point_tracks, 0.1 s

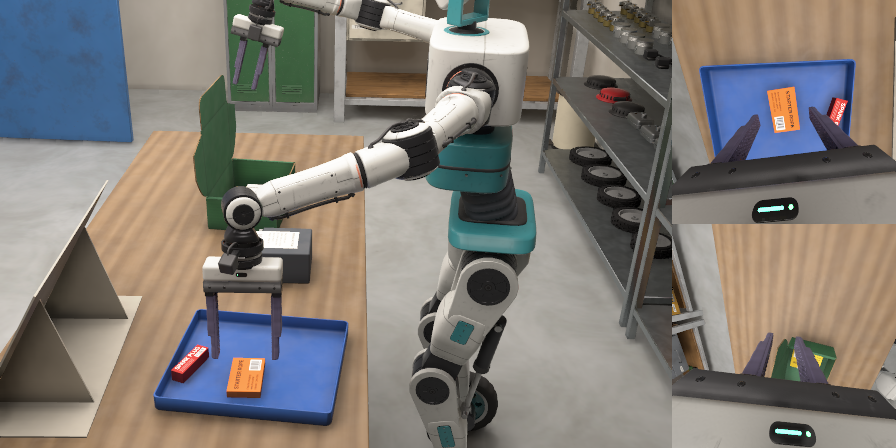R -244 -383 2094, -27 89 37, 96 29 1, 40. L -157 219 1344, -1 94 33, -100 -1 1, 92. Base. Camera 868, 2 -89 -45
0: (254.7, 37.5, 2.049)
1: (233.8, 77.8, 2.093)
2: (255.2, 84.2, 2.094)
10: (242.8, 285.6, 1.305)
11: (212.4, 348.7, 1.344)
12: (276.9, 349.7, 1.344)
base: (0.000, 0.000, 0.000)

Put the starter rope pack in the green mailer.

10: (243.0, 292.0, 1.307)
11: (212.3, 354.9, 1.346)
12: (276.7, 355.9, 1.346)
